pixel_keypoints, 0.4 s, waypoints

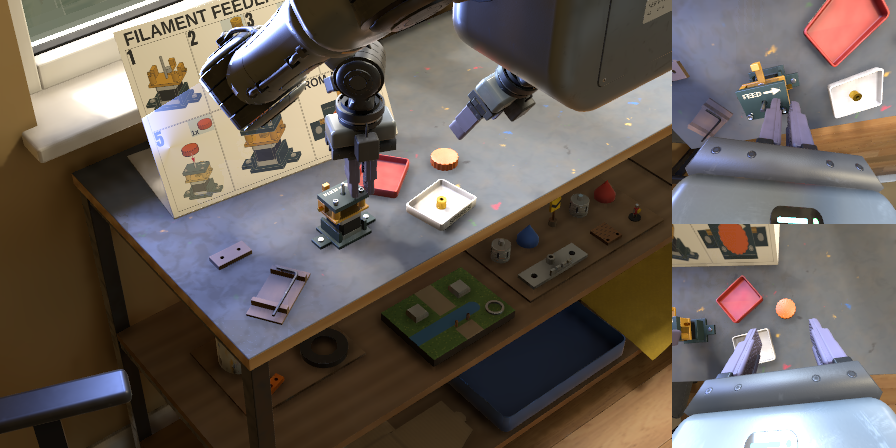R 219 -164 1743, -34 38 86, 74 -45 50, 67. L 37 -59 1682, 2 76 66, 97 -18 17, 13. Base. Camera 1148, -2 -75 -66

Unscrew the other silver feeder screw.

R675285500 L523343500532447493515434506 B500500500
